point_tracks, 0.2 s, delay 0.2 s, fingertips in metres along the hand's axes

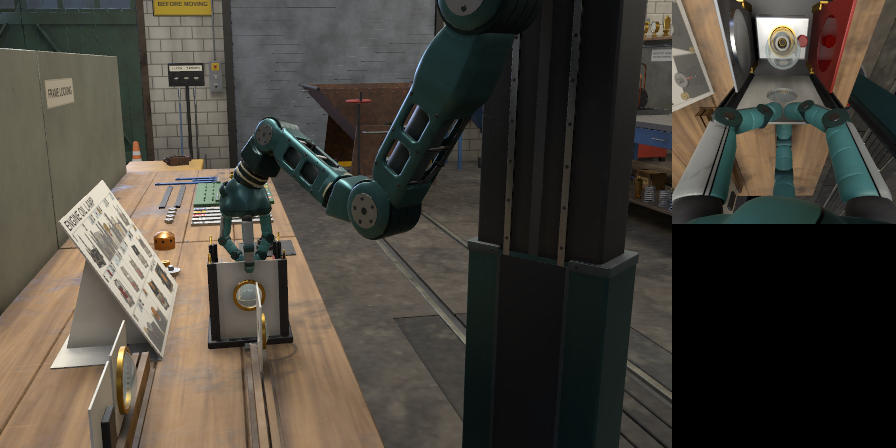R -162 72 1246, 3 98 20, 94 4 -34, 6, tips 0 -11 150, 8 5 150, -11 6 152. Base. Camera 517, -1 -97 -23
0: (244.1, 198.3, 1.221)
1: (241.6, 261.7, 1.250)
2: (254.0, 262.6, 1.241)
3 thumb: (0.000, -0.011, 0.150)
4 index: (0.008, 0.005, 0.150)
5 middle: (-0.011, 0.006, 0.152)
base: (0.000, 0.000, 0.000)

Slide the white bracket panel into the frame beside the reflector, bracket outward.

0: (244.0, 188.3, 1.215)
1: (236.8, 252.0, 1.247)
2: (258.7, 253.4, 1.232)
3 thumb: (0.000, -0.021, 0.152)
4 index: (0.019, 0.011, 0.152)
5 middle: (-0.019, 0.011, 0.152)
